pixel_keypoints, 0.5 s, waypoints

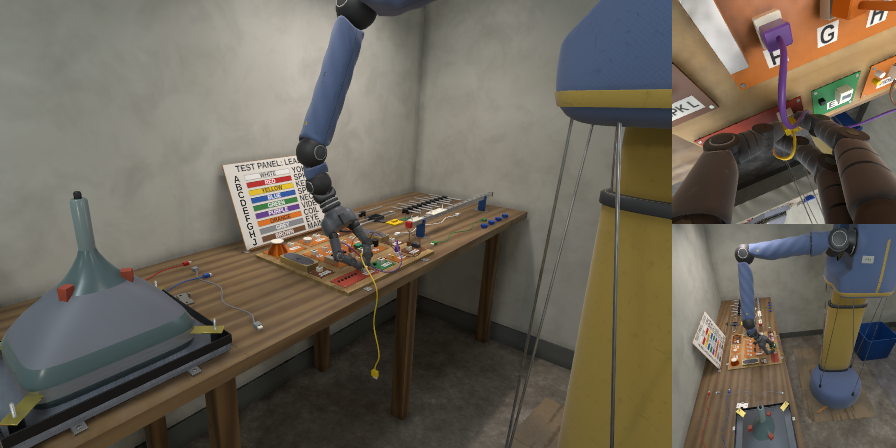R 72 113 1234, 47 88 -2, 84 -44 33, 0, tips 0 -10 174, 15 21 180, -15 -2 173. Base. Camera 1232, 0 -96 -29

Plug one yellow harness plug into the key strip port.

R504501500518560496529551502t500483502i500504498m500526504 B500500500
